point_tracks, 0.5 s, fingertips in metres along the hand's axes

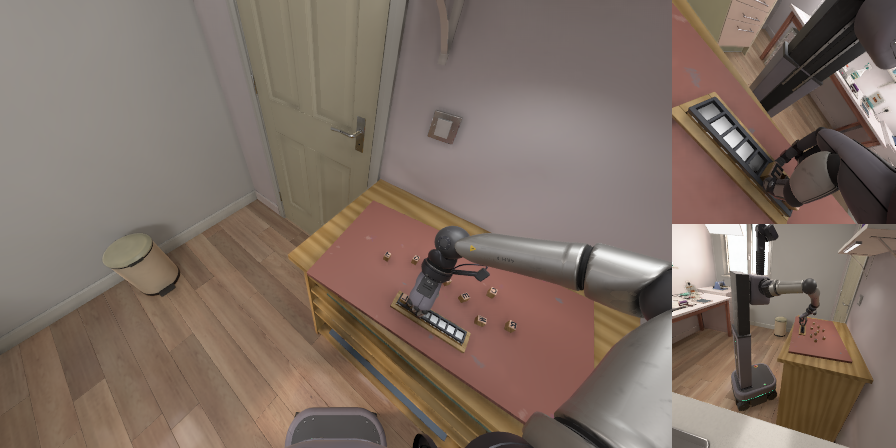R 211 211 593, 8 57 82, -60 68 -42, 8, tips 13 24 104, 14 51 105, 6 38 53, -9 36 47. Base. Head 0 48. Camera 1489, 0 -67 -74
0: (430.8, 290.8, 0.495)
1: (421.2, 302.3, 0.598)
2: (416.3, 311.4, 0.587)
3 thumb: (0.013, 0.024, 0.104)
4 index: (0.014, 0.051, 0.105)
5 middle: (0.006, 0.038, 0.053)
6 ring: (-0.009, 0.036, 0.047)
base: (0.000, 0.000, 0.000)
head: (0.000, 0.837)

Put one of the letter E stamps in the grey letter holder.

0: (435.0, 284.2, 0.507)
1: (420.9, 303.5, 0.602)
2: (417.7, 309.6, 0.591)
3 thumb: (0.015, 0.042, 0.098)
4 index: (0.016, 0.036, 0.100)
